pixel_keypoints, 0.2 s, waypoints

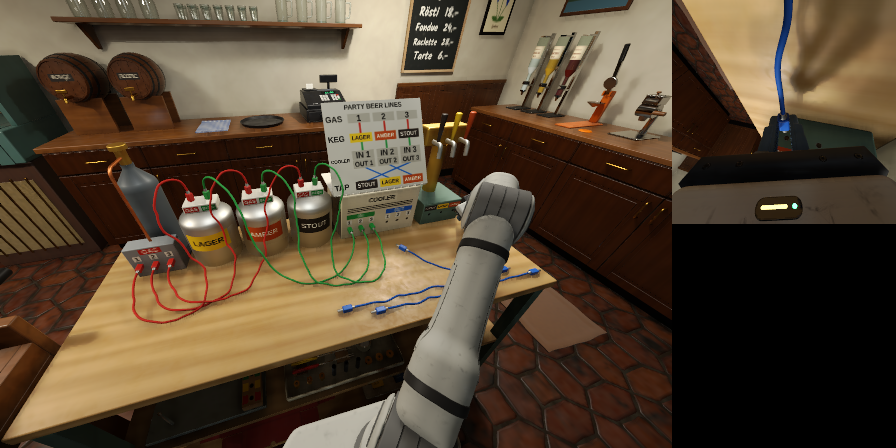R 505 -30 944, 13 33 94, -91 41 -2, 15. Base. Camera 1396, 0 -80 -60

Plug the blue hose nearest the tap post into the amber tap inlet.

R636468506626485506621487506 B500500500
